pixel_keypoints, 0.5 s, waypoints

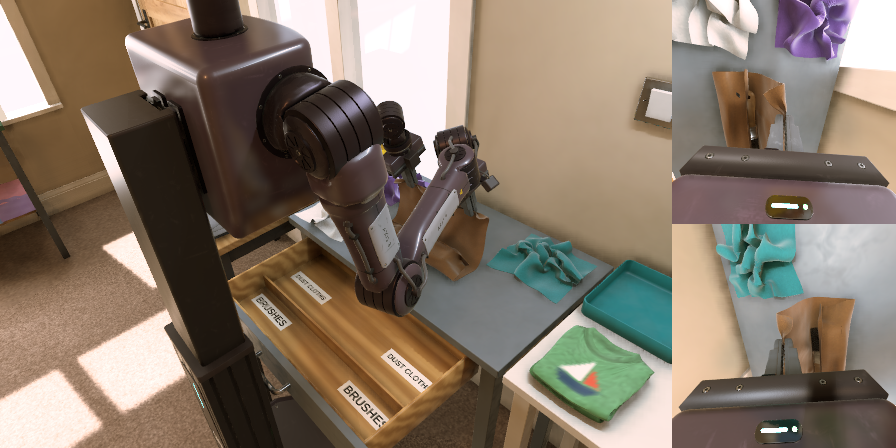R 312 -34 1133, 36 61 71, -70 67 -22, 3. L 195 -110 1253, 36 61 71, 70 -67 22, 3. Base. Camera 1613, -10 -80 -59

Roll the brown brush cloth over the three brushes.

R610431479627474482619487482 L549391481569432484561444483 B500500500
